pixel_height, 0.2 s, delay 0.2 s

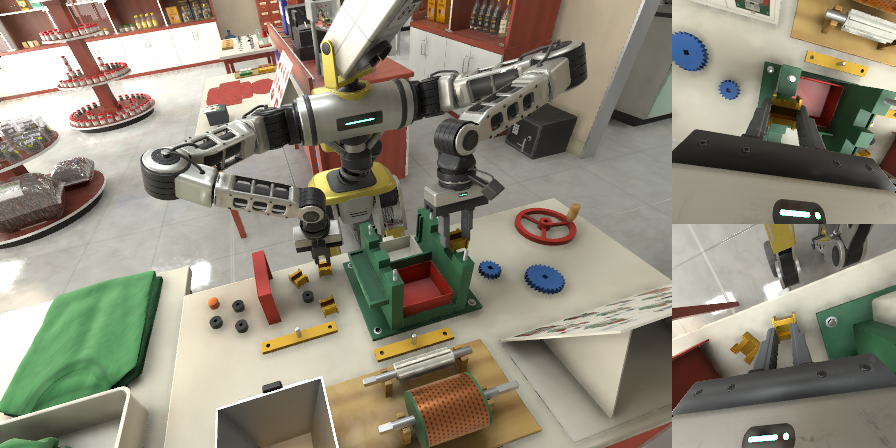R -103 610 610, -3 98 20, 99 0 12, 18. L 196 477 506, 5 98 -20, -97 0 -25, 35. Base. Camera 661, -7 63 77, 99 11 0

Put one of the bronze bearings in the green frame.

R321257052500500500500 L456238182506500511490 B500500500
